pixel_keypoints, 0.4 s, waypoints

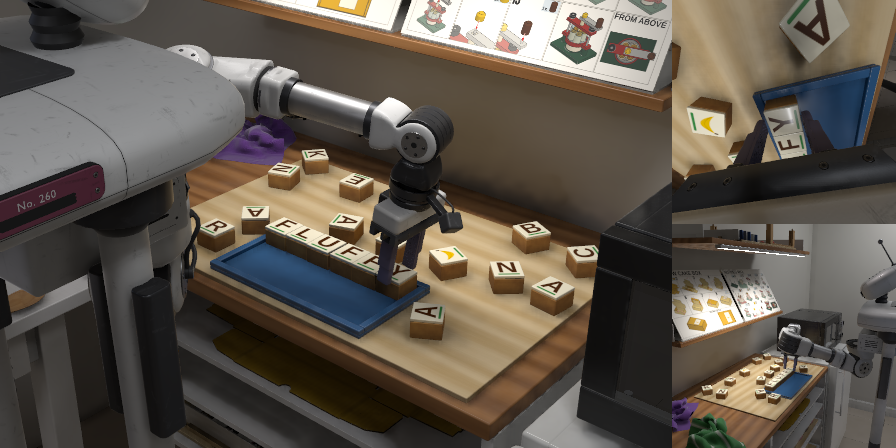R 91 64 1461, -12 82 56, -67 35 -66, 48. Base. Camera 1624, 0 -89 -45

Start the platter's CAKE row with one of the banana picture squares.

R573420506575505509551539505 B500500500
